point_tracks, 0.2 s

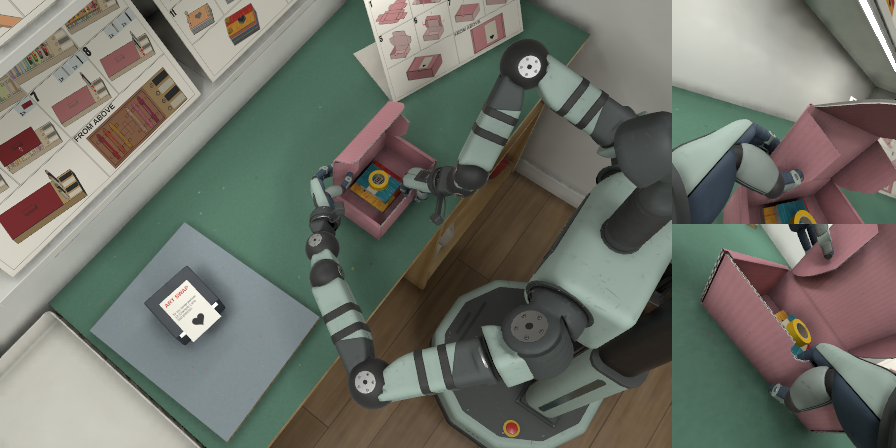R 183 -65 1447, 3 39 92, -80 -54 25, 0, tips 13 33 103, 17 43 102, 5 44 102, -10 44 102. L 15 -118 1345, 66 -61 45, 75 55 -36, 19, tips 11 -22 103, 14 -53 104, 3 -54 105, -10 -56 101. Base. Camera 2119, -4 -40 -92
0: (416.9, 172.1, 1.337)
1: (415.5, 198.0, 1.445)
2: (408.5, 193.5, 1.450)
3: (0.013, 0.033, 0.103)
4: (0.017, 0.043, 0.102)
5: (0.005, 0.044, 0.102)
6: (-0.010, 0.044, 0.102)
10: (304.8, 202.0, 1.291)
11: (348.4, 174.5, 1.338)
12: (334.9, 165.2, 1.352)
13: (0.011, -0.022, 0.103)
14: (0.014, -0.053, 0.104)
15: (0.003, -0.054, 0.105)
16: (-0.010, -0.056, 0.101)
base: (0.000, 0.000, 0.000)

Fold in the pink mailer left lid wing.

0: (417.3, 174.8, 1.342)
1: (416.3, 200.6, 1.449)
2: (409.4, 196.1, 1.455)
3: (0.013, 0.033, 0.102)
4: (0.016, 0.045, 0.102)
5: (0.005, 0.045, 0.102)
6: (-0.010, 0.044, 0.101)
10: (302.3, 206.2, 1.289)
11: (350.3, 181.4, 1.331)
12: (328.3, 166.3, 1.354)
13: (0.013, -0.007, 0.104)
14: (0.016, -0.066, 0.105)
15: (0.003, -0.067, 0.105)
16: (-0.010, -0.069, 0.102)
